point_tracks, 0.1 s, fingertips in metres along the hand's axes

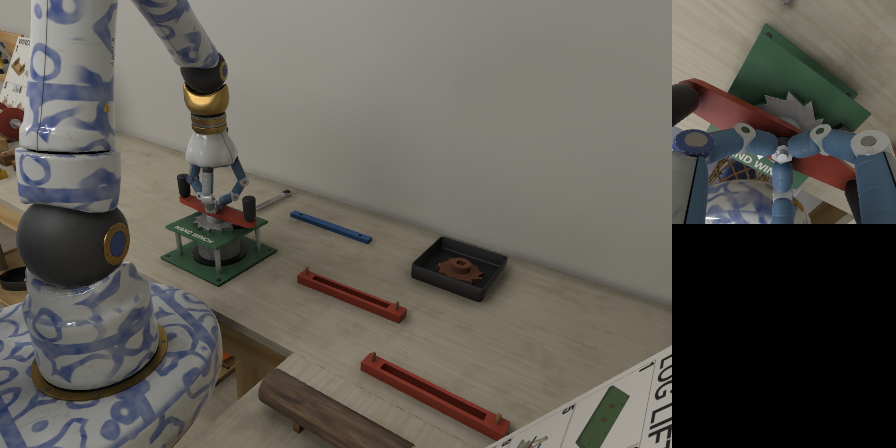R -224 -34 951, -3 88 47, 86 26 -44, 15, tips 0 -15 132, 11 7 131, -17 9 134. Base. Camera 517, 3 -89 -46
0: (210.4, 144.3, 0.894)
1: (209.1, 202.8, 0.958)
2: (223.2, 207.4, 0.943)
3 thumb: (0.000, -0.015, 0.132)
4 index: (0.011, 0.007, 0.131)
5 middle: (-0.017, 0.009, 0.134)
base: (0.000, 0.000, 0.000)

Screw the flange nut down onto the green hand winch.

0: (210.0, 144.8, 0.892)
1: (208.4, 203.2, 0.957)
2: (223.2, 208.1, 0.941)
3 thumb: (0.000, -0.016, 0.132)
4 index: (0.012, 0.007, 0.131)
5 middle: (-0.018, 0.009, 0.134)
